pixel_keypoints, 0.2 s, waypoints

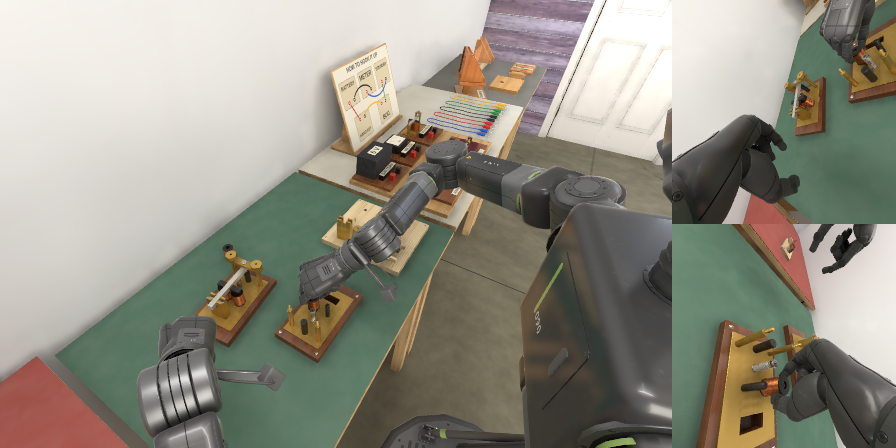R -52 167 792, -24 52 82, -88 24 -41, 12, tips 15 28 124, 15 64 125, 7 46 62, -10 43 56, -22 42 51. L -227 224 576, -33 65 69, 15 75 -64, 25, tips 15 -19 124, 15 -74 125, 6 -44 75, -10 -40 66, -21 -39 60. Base. Camera 713, 0 -75 -66

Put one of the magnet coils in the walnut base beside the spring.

R487580505480608502473612508t501515496i502487496m500500500r500499501l500500500 L366654500360726497363680502t500500500i500500500m500500499r500500500l500500500 B500500500
